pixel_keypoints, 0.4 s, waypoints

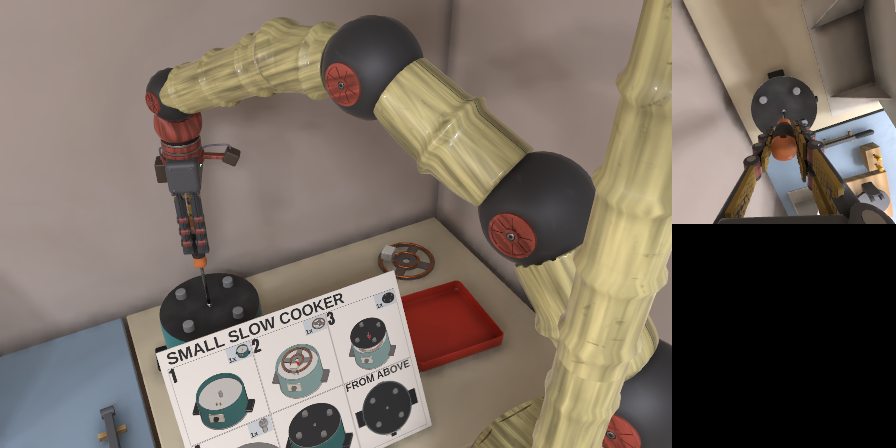R -255 23 1119, -1 81 59, 13 59 -80, 31. Base. Camera 976, -4 -80 -59

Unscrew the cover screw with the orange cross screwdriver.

R350433506351514492368523514 B500500500
